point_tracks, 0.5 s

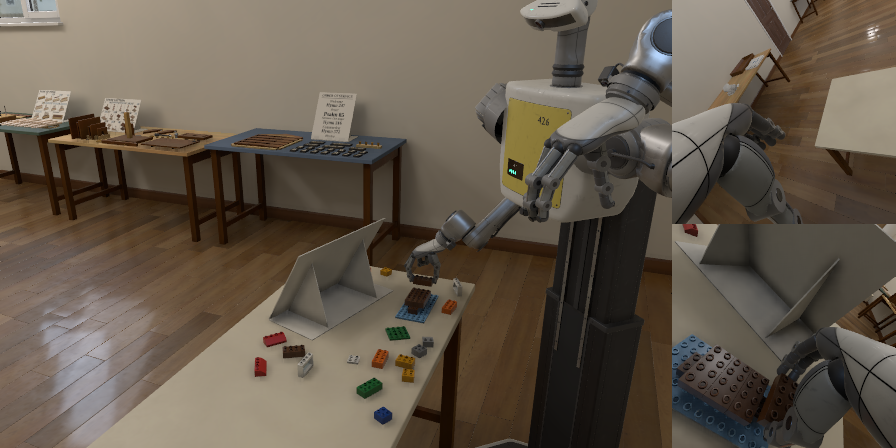R 293 184 1911, 2 94 35, -92 -12 37, 58, tips 12 13 134, 26 87 135, 7 87 135, -11 47 60. L 322 -29 786, 2 94 35, 95 -12 29, 104, tips 9 10 133, 25 -112 135, 6 -113 135, -11 -113 131. Base. Camera 917, -2 -94 -34
0: (423.1, 244.5, 1.869)
1: (433.3, 279.2, 1.897)
2: (410.7, 275.6, 1.926)
3: (0.012, 0.013, 0.134)
4: (0.026, 0.087, 0.135)
5: (0.007, 0.087, 0.135)
6: (-0.011, 0.047, 0.060)
10: (578.7, 115.4, 0.745)
11: (603.2, 197.2, 0.805)
12: (529.5, 207.3, 0.768)
13: (0.009, 0.010, 0.133)
14: (0.025, -0.112, 0.135)
15: (0.006, -0.113, 0.135)
16: (-0.011, -0.113, 0.131)
base: (0.000, 0.000, 0.000)

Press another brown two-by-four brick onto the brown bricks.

0: (423.1, 250.2, 1.877)
1: (431.0, 284.4, 1.906)
2: (412.8, 281.4, 1.930)
3: (0.013, 0.040, 0.130)
4: (0.025, 0.075, 0.134)
5: (0.007, 0.073, 0.132)
10: (578.7, 115.4, 0.745)
11: (603.1, 197.2, 0.805)
12: (529.3, 207.2, 0.768)
